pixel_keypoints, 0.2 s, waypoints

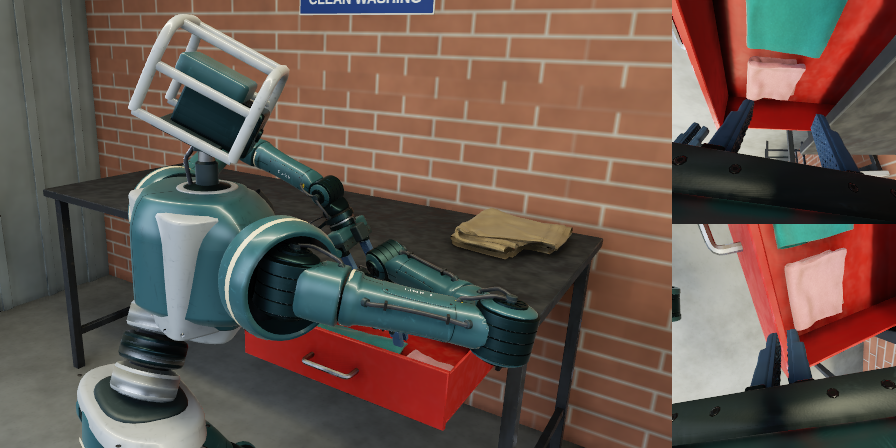R 131 230 1204, 18 79 59, 52 -58 62, 9. L 71 111 1380, 44 89 13, 55 -39 74, 65. Base. Camera 1377, 3 -96 -29

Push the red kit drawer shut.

R542617496551682502555671496 L499492507530548508511572509 B500500500
